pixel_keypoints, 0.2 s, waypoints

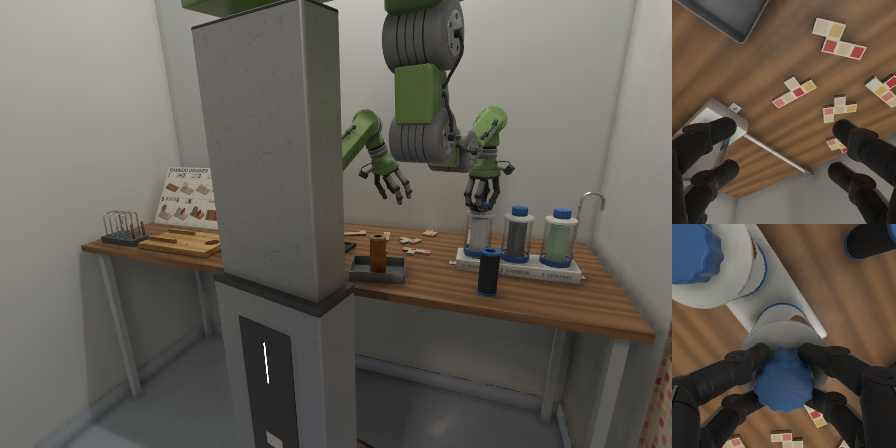R 453 -55 1094, 2 96 28, -83 17 -54, 18, tips 20 -16 144, 18 18 145, -18 19 146, -18 -20 145. L 198 -95 1156, 41 81 42, -40 -25 88, 72, tips 19 44 146, 18 -44 147, -18 -44 147, -18 44 146. Base. Camera 482, -3 -96 -29

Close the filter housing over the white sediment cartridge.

R647415498647472490639473507t499524487i500463478m500461476r500538478 L546408499552452496565459503t500499500i500500500m500499500r500500500 B501500500
